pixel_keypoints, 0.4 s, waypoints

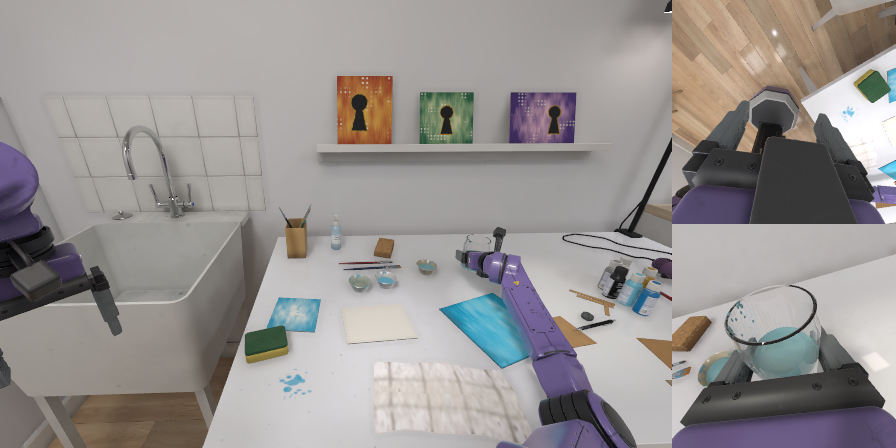R 443 102 886, 11 -5 99, 99 6 -11, 78. L -345 153 345, 0 92 40, 68 -29 67, 94. Camera 533, 0 -92 -40

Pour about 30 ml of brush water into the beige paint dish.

R651555499622544498648546500 L182558498
